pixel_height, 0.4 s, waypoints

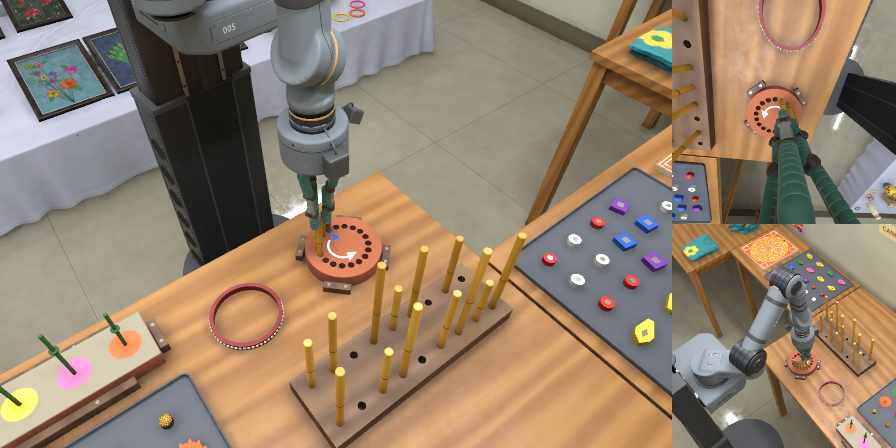R -33 619 556, 1 100 -1, -100 1 -3, 11. Base. Camera 752, 0 75 66, 100 1 0

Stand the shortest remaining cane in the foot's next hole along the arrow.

R317216133500500500513 B500500500
